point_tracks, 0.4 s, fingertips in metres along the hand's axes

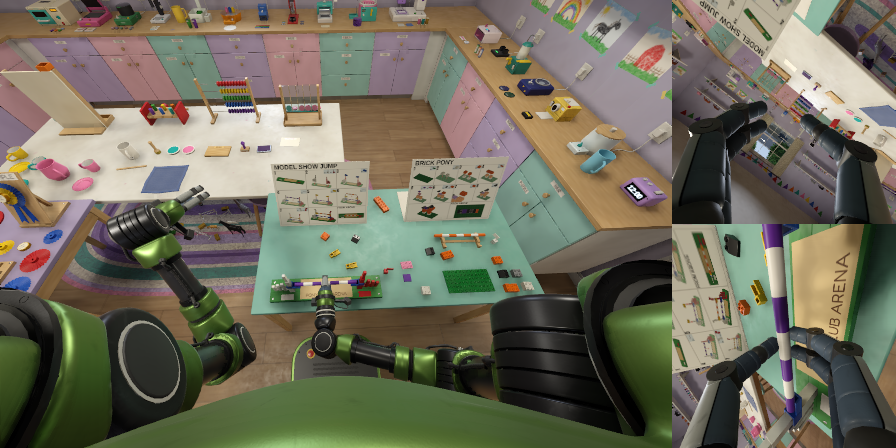R -39 228 852, -4 -23 97, 4 97 23, 9, tips 0 -13 145, 12 13 146, -12 13 146. L -419 -81 674, 17 -51 84, -83 39 41, 36, tips 0 27 146, 12 -26 147, -12 -26 146. Base. Head -2 58. Camera 1694, 0 -53 -85
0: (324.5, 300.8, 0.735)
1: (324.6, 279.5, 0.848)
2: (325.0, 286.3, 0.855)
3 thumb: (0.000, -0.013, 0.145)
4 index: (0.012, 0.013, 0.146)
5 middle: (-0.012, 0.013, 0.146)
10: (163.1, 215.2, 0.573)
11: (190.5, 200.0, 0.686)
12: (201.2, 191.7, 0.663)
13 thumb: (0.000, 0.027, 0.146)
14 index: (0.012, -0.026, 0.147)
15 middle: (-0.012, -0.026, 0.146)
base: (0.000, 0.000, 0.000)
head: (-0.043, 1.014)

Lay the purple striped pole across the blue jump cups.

0: (324.5, 301.2, 0.739)
1: (324.6, 280.9, 0.854)
2: (324.9, 285.7, 0.858)
3 thumb: (0.000, -0.002, 0.141)
4 index: (0.012, 0.004, 0.142)
5 middle: (-0.012, 0.004, 0.142)
10: (163.0, 215.1, 0.573)
11: (190.5, 200.0, 0.686)
12: (201.3, 191.7, 0.663)
14 index: (0.012, -0.027, 0.146)
head: (-0.046, 1.014)
